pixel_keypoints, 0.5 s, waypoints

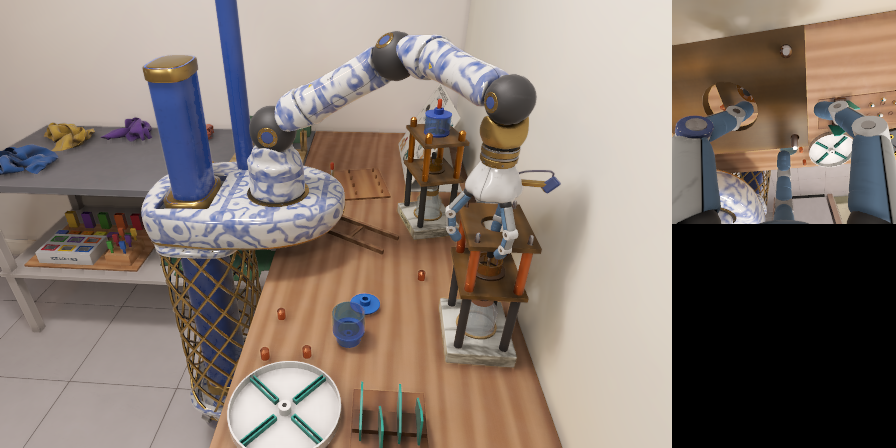R 268 24 837, 2 85 53, -67 40 -62, 78, tips 0 -47 147, 40 23 146, -41 23 146. Base. Camera 762, -1 -85 -53

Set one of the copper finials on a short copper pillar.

R628400493629481482611504505t500517499i486492500m514492500 B500500500
